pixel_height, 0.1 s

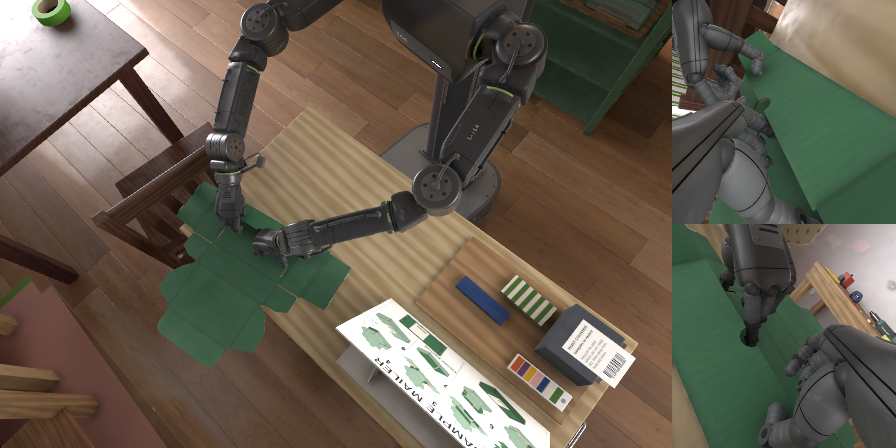R -353 1041 447, -1 98 -21, -5 -21 -98, 18, tips 14 18 89, 14 61 92, 5 36 63, -8 34 56, -18 33 50. L -279 1060 368, -24 93 -26, 78 3 -62, 58, tips 12 10 102, 13 -85 105, 5 -37 62, -8 -33 56, -18 -33 50. Base. Camera 1071, -10 92 38, 99 11 0

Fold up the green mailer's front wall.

R241216039502503499493t497507501i500500500m500499500r500500499l500500500 L271255000499501496485t503497501i509510502m500500500r500500500l500500501 B500500500
